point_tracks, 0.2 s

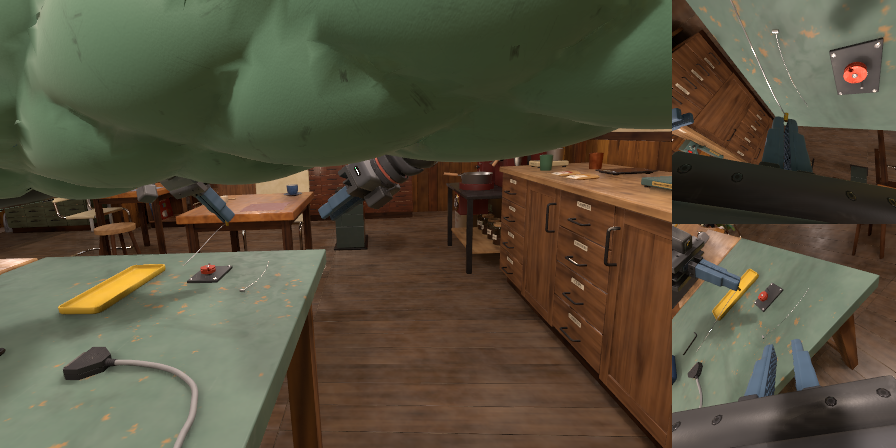R -9 -22 720, -72 53 45, 58 10 81, 20. L -214 -18 761, 55 68 49, -71 8 70, 4. Camera 274, -6 -97 -22
0: (380.3, 172.2, 0.665)
1: (323.3, 209.6, 0.704)
2: (336.2, 212.3, 0.736)
10: (178.2, 167.3, 0.703)
11: (221.2, 214.3, 0.770)
12: (227.5, 213.1, 0.753)

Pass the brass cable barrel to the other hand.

0: (389.7, 170.6, 0.677)
1: (334.8, 208.9, 0.719)
2: (347.8, 211.9, 0.750)
10: (172.2, 171.6, 0.705)
11: (210.5, 218.0, 0.781)
12: (217.0, 217.6, 0.769)
